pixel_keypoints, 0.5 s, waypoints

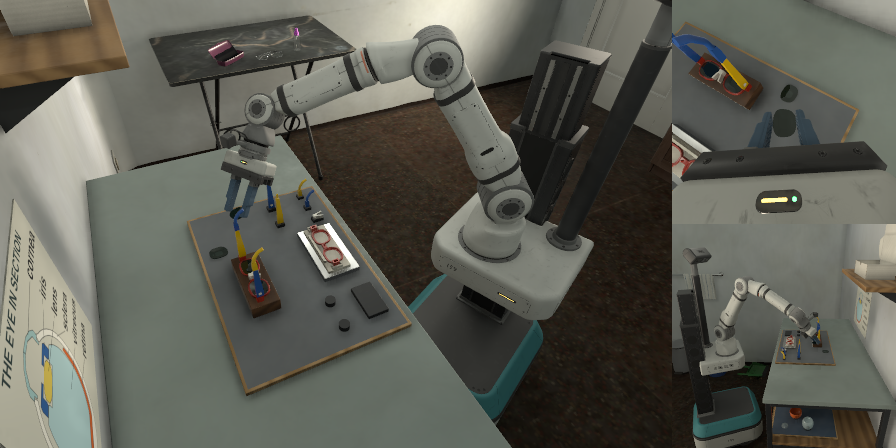R -223 -34 999, -31 94 14, -87 -34 37, 33. Base. Camera 741, 0 -74 -67

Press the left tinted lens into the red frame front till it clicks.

R466417447441493465434475478
